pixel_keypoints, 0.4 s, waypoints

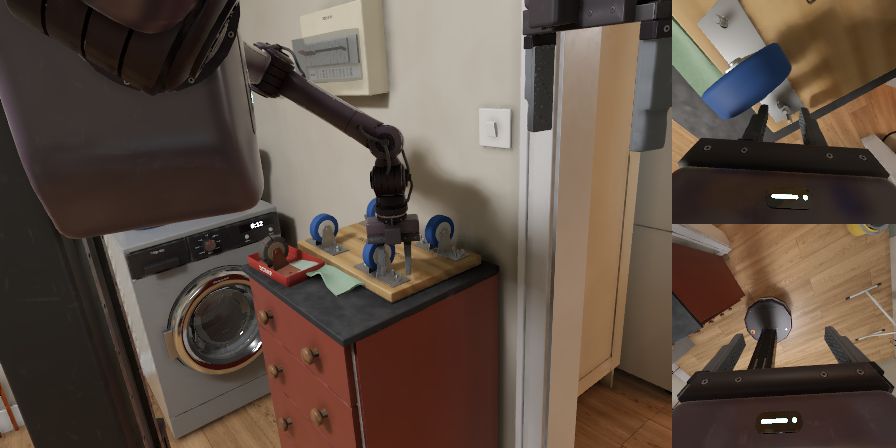R 203 -81 385, 11 94 33, 22 30 -93, 110. L 133 101 1057, 11 94 32, 99 -7 -13, 42. Base. Camera 513, -11 -94 -33

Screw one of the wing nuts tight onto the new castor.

R758121500 L555490499563566502555566496 B500500500
